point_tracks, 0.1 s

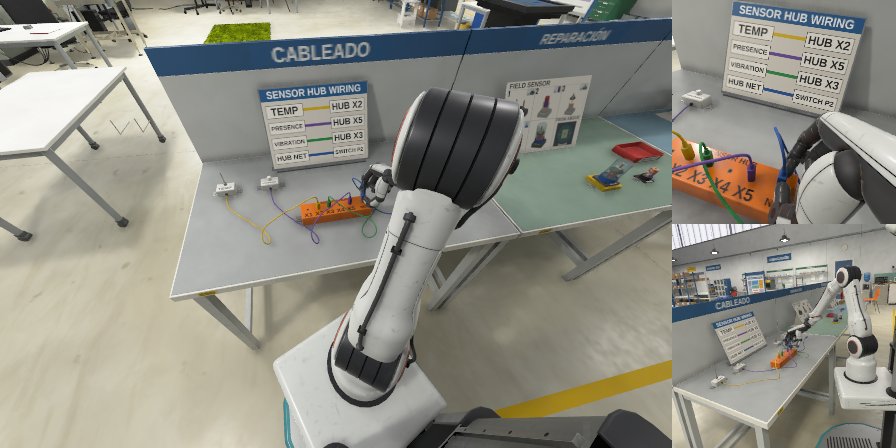R 98 -89 861, -46 60 66, -18 -79 59, 1, tips 25 51 154, 26 82 156, 9 64 89, -14 61 79, -31 60 72. Base. Camera 659, 0 -64 -77
0: (381.9, 173.9, 0.782)
1: (363.0, 200.4, 0.855)
2: (361.6, 196.2, 0.867)
3: (0.025, 0.051, 0.154)
4: (0.026, 0.082, 0.156)
5: (0.009, 0.064, 0.089)
6: (-0.014, 0.061, 0.079)
7: (-0.031, 0.060, 0.072)
base: (0.000, 0.000, 0.000)

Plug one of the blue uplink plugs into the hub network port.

0: (381.6, 174.3, 0.783)
1: (362.8, 200.7, 0.856)
2: (361.4, 196.7, 0.868)
3: (0.027, 0.069, 0.145)
4: (0.029, 0.065, 0.147)
6: (-0.014, 0.062, 0.079)
7: (-0.030, 0.059, 0.072)
